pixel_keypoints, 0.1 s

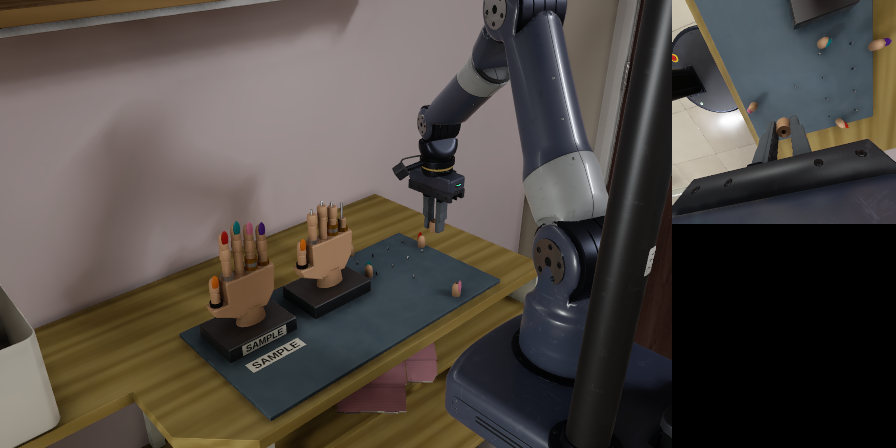R 207 0 1314, 3 89 46, -65 -33 68, 19. Base. Camera 745, -3 -89 -45

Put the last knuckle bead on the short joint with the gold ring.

R578401487580484493573479483 B500500500
